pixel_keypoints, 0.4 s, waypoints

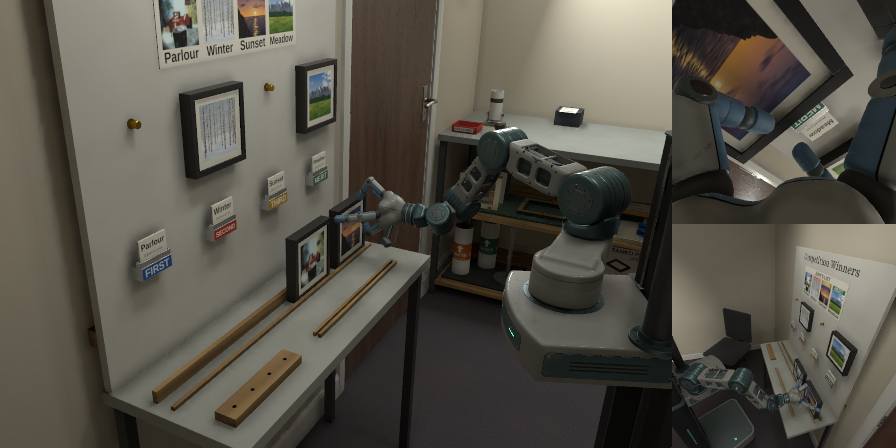R 50 -56 1798, -88 -17 44, -1 -93 -37, 33, tips 0 -26 128, 123 0 138, 0 27 128, -123 0 138. Camera 809, 1 -92 -38

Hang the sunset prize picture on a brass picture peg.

R547477505509477504509459507t500508500i500500500m500492500r500500500
